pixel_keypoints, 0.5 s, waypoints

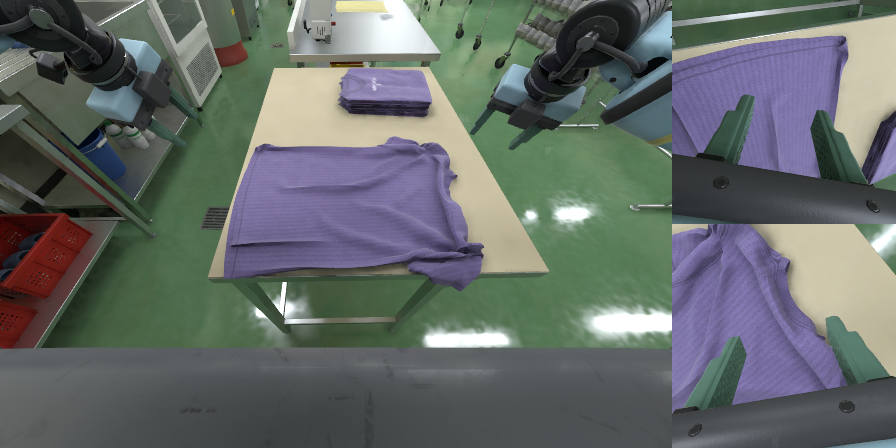R 323 -180 462, 5 24 97, 88 44 -16, 70. L -286 -182 428, 11 20 97, 26 -95 17, 50. Base. Head 0 55. Camera 1289, 0 -57 -82

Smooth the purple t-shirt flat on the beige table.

R687318681637372642667409602 L281273500 B500500500
